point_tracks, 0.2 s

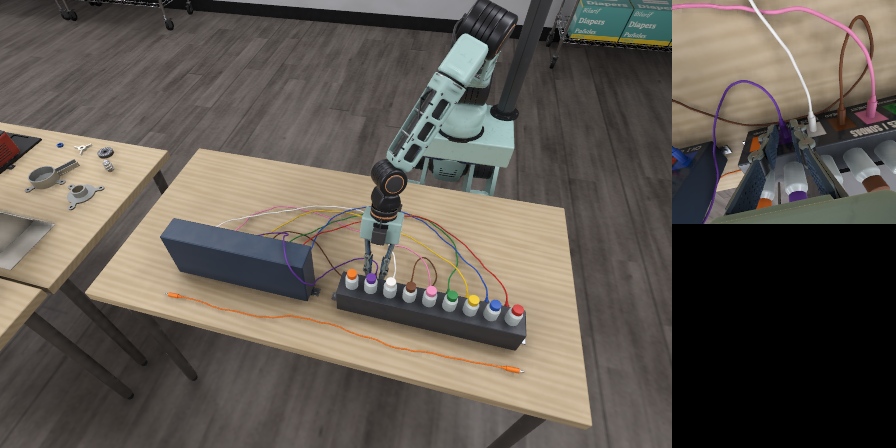R 103 131 1040, -6 84 54, 96 19 -19, 22. Base. Camera 936, -3 -66 -75
0: (379.5, 235.3, 0.975)
1: (366.4, 271.1, 1.044)
2: (382.0, 274.5, 1.036)
base: (0.000, 0.000, 0.000)

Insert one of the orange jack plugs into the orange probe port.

0: (380.2, 229.9, 0.969)
1: (367.2, 266.6, 1.038)
2: (383.1, 269.6, 1.030)
